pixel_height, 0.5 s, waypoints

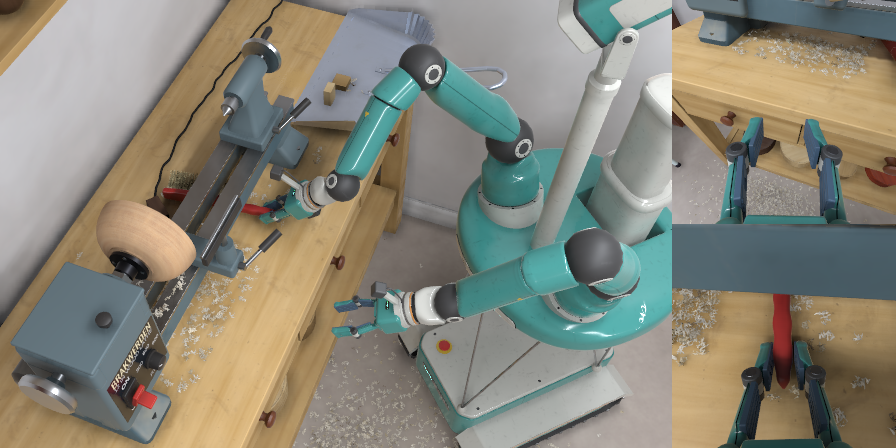R -164 1420 1022, -72 67 18, 24 0 97, 22. L 0 1364 718, -90 42 8, 8 0 100, 44. Camera 1440, -1 82 57, 100 1 0

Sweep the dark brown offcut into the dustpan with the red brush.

R266211022500500500478 L341318076
